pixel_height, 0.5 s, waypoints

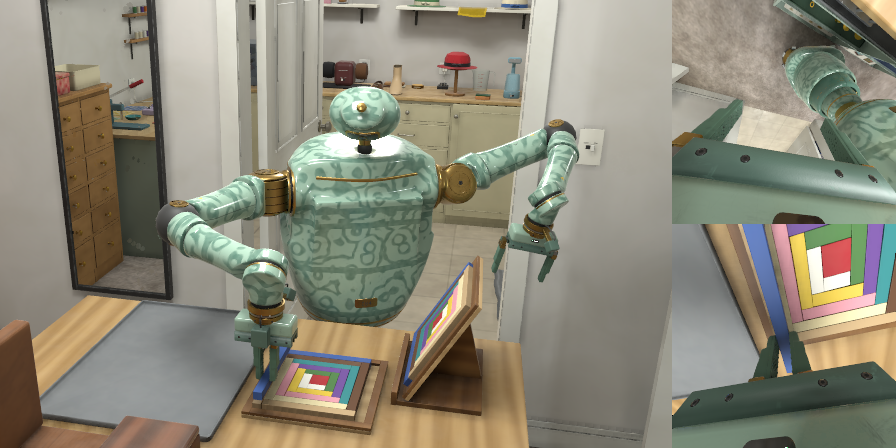R -120 730 1206, -1 100 0, 98 1 -21, 16. L 468 695 1643, -19 96 19, -98 -19 0, 110. Base. Camera 806, 1 33 94, 100 -2 0

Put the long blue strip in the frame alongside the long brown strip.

R344376074500499500493 L517271111500500500500 B500500500
